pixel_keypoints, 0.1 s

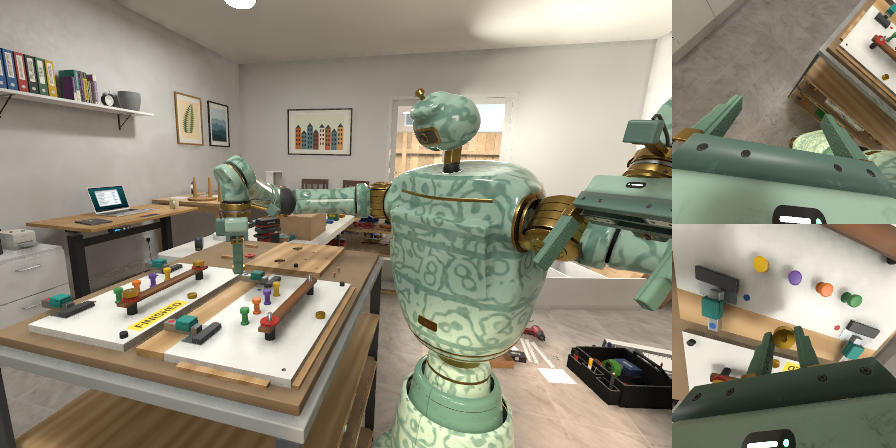R -229 99 768, -2 98 20, 28 20 -94, 29. L 286 57 369, -59 81 2, -23 -19 96, 110. Base. Camera 376, 2 -98 -20

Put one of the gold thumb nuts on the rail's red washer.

R407491440408568425409572460 L814445499703549499817609499 B500500500
